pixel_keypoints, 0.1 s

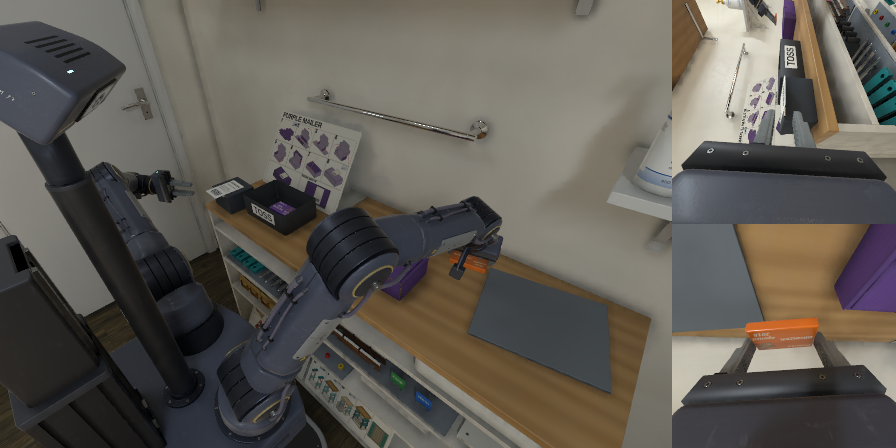R 329 76 806, 32 37 87, -86 -27 43, 84. L -533 -127 1199, 99 11 -8, -4 81 59, 25. Base. Camera 1433, -3 -82 -58

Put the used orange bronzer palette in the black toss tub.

R610506537630541533593523529 B500500500
